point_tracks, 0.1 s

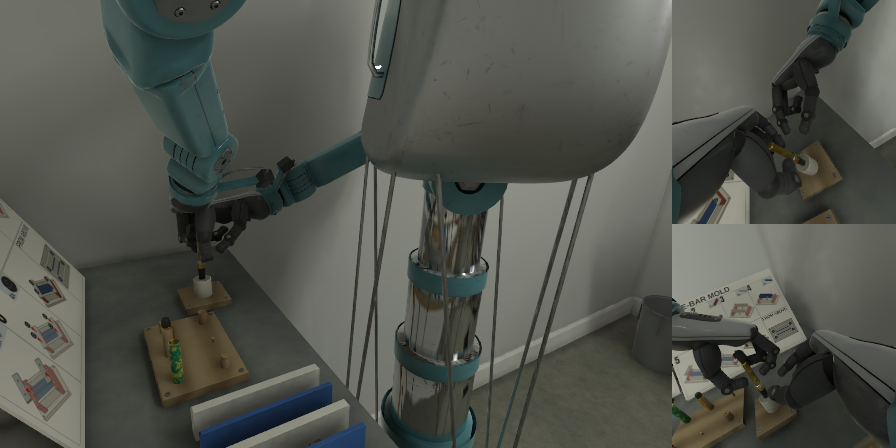R -213 36 708, -14 72 -68, -99 -8 12, 9, tips 15 30 124, 15 64 125, 7 43 74. L -221 54 666, -3 94 34, 59 29 -76, 10, tips 17 -28 107, 18 -63 108, 6 -44 67. Base. Camera 1157, 3 -94 -33
0: (232.4, 196.5, 0.790)
1: (218.6, 244.7, 0.706)
2: (202.4, 243.2, 0.710)
3: (0.015, 0.030, 0.124)
4: (0.015, 0.064, 0.125)
5: (0.007, 0.043, 0.074)
10: (190.9, 183.7, 0.625)
11: (200.7, 259.8, 0.654)
12: (194.3, 253.1, 0.677)
13: (0.017, -0.028, 0.107)
14: (0.018, -0.063, 0.108)
15: (0.006, -0.044, 0.067)
base: (0.000, 0.000, 0.000)

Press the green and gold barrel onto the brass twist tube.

0: (232.3, 196.4, 0.790)
1: (218.5, 244.5, 0.707)
2: (202.3, 243.0, 0.710)
3: (0.016, 0.030, 0.124)
10: (189.0, 166.0, 0.615)
11: (199.3, 244.1, 0.644)
12: (192.7, 237.7, 0.668)
14: (0.017, -0.065, 0.108)
15: (0.006, -0.043, 0.073)
